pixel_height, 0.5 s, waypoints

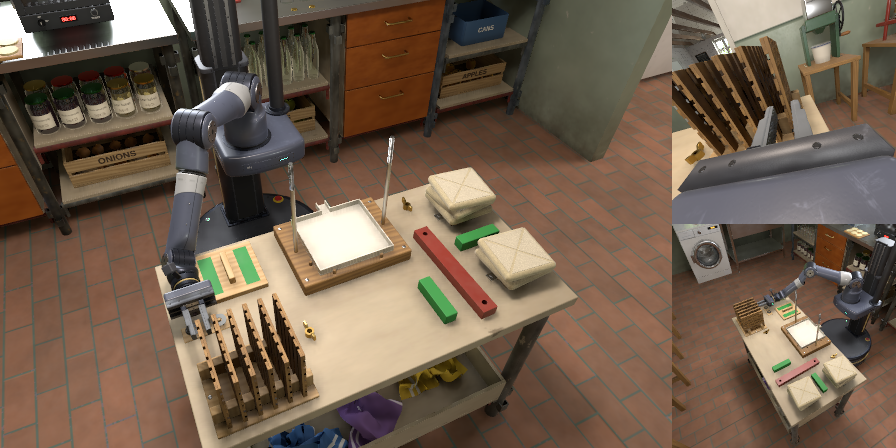R -293 966 638, 42 1 -91, -91 0 -42, 23. Base. Camera 1055, 1 70 71, 100 -1 0

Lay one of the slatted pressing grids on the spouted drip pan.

R203340092500501500501 B500500500
